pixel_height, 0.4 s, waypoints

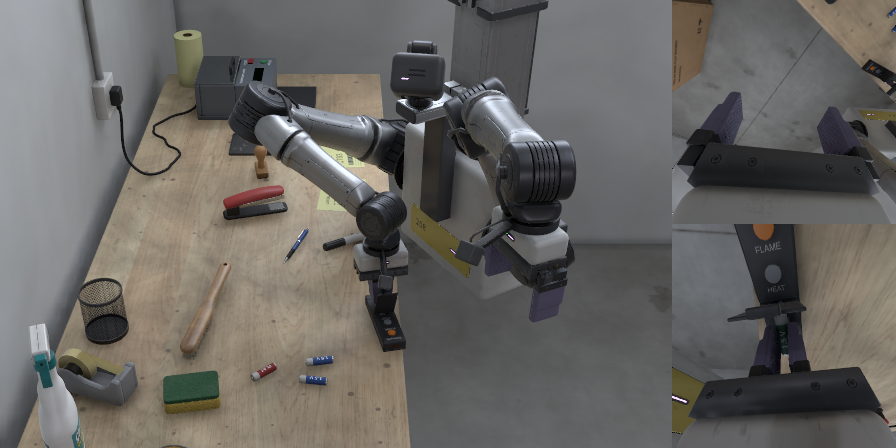R 83 1059 1344, 1 100 -4, -98 0 -22, 13. L 238 700 900, 0 100 0, -40 0 91, 94. Camera 1106, 0 56 83, 100 0 0

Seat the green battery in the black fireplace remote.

R380298036500500500487 L520285406500500500500
